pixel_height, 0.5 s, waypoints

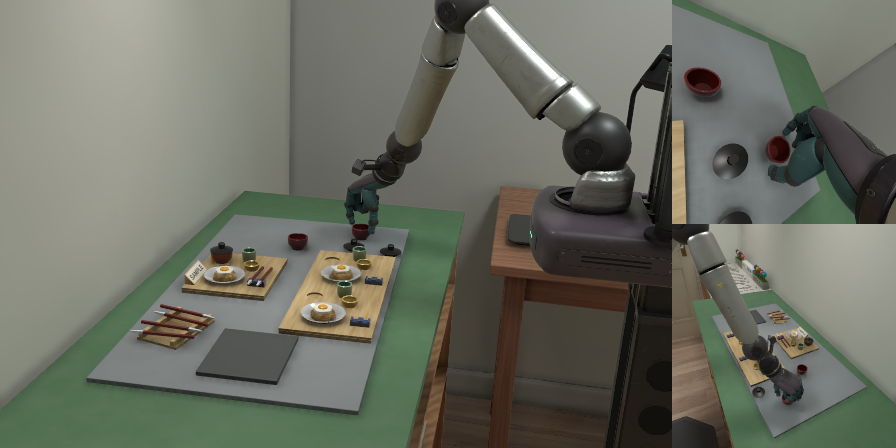R 76 643 1781, 0 100 0, -61 0 79, 36, tips 15 12 124, 15 81 125, 6 44 74, -10 40 66, -22 39 60. Base. Camera 689, 1 34 94, 100 -3 0

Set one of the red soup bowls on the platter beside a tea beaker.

R361226037500500500499t500503500i500498500m500500499r500500500l500500499 B500500500
